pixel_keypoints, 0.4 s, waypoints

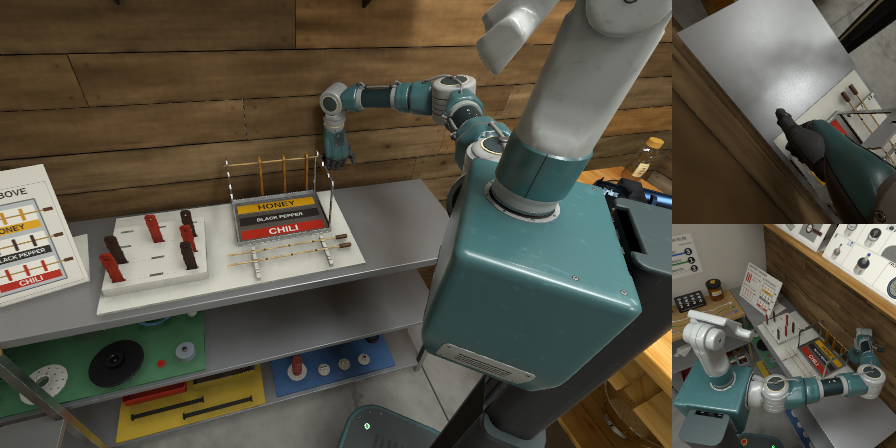R -16 -220 1165, -34 18 92, 38 92 -4, 0, tips 64 96 80, 22 53 79, 5 55 83, -12 50 78, -29 49 70. Base. Camera 760, 7 -74 -67

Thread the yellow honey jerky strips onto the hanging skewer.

R509389507494405506496414506i500500500m500500500r500499500l500499498 B500500500
